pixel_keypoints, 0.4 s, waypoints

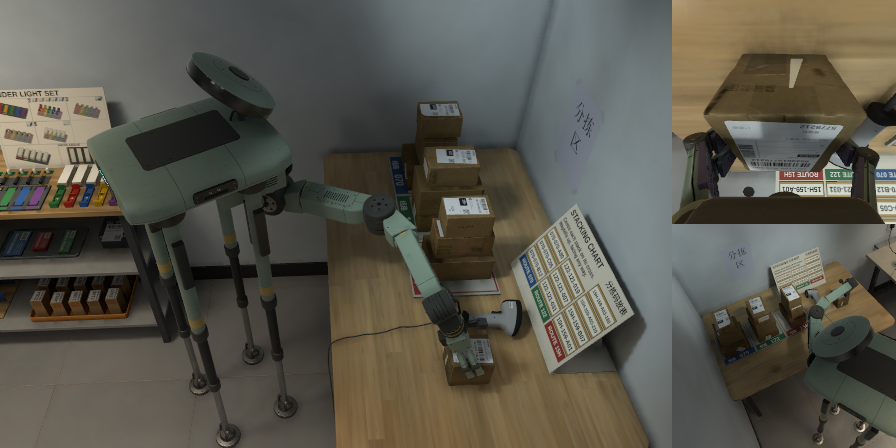R 372 362 1599, 46 63 62, -4 -69 73, 102. Base. Camera 1438, -1 -73 -69

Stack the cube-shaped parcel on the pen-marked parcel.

R620656494638717496630664493 B500500500
